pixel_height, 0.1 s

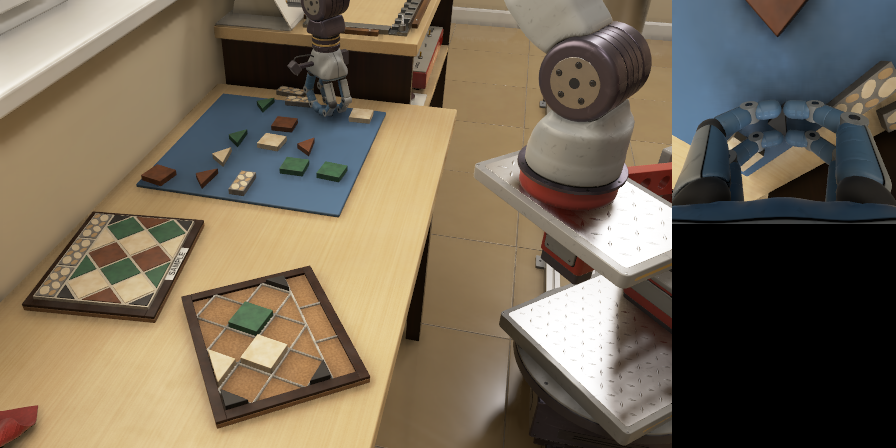R -22 658 1336, 1 100 -1, -54 1 84, 1, tips 19 -10 130, 18 8 130, -18 9 130, -18 -9 131. Base. Camera 670, 0 59 81, 100 0 0

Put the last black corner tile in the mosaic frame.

R326109017500500500499t500502498i500497499m500497499r500505497 B500500500
